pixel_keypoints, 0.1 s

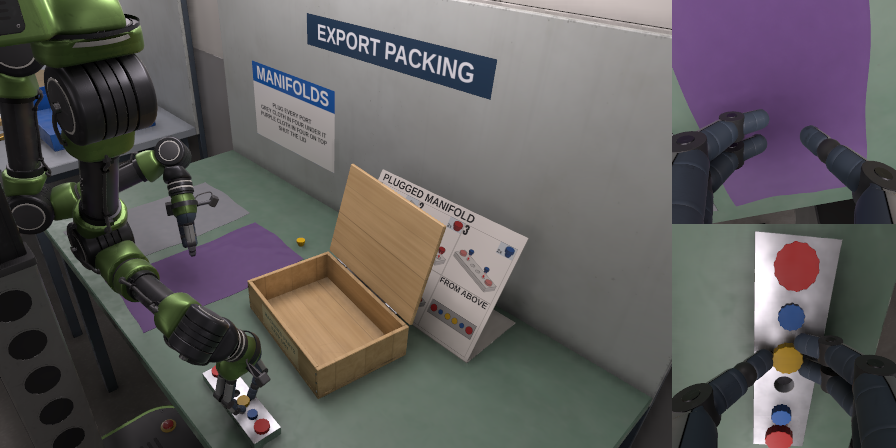R -178 339 1018, -1 84 54, -67 40 -63, 17, tips 0 -17 145, 12 17 147, -12 18 147. L -369 55 1331, -1 84 54, 37 50 -78, 25, tips 0 22 146, 12 -20 146, -12 -21 146. Base. Camera 871, 1 -84 -54

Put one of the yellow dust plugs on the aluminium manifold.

R403692500417748502400767498t500497500i500503500m500503500 L348470500356537502354525498t500500500i500500500m500499500 B500500500
